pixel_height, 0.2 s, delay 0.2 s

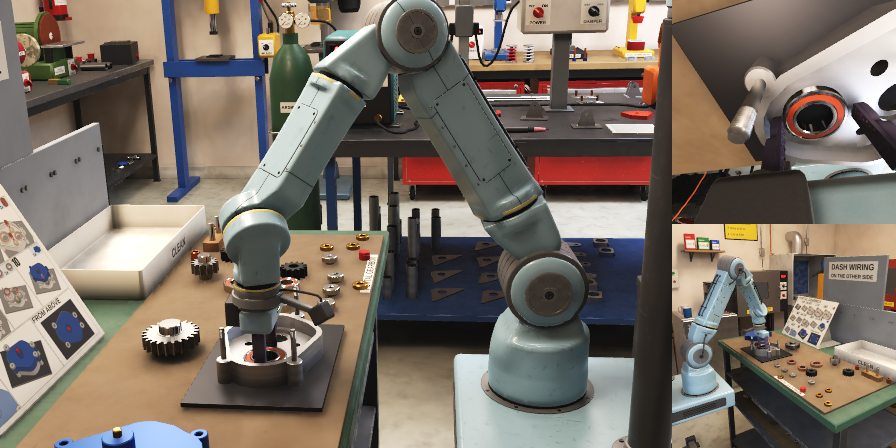R -119 516 1026, -1 100 0, 11 0 99, 67. Base. Camera 563, -1 30 95, 100 3 0

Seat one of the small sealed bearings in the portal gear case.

R258329095
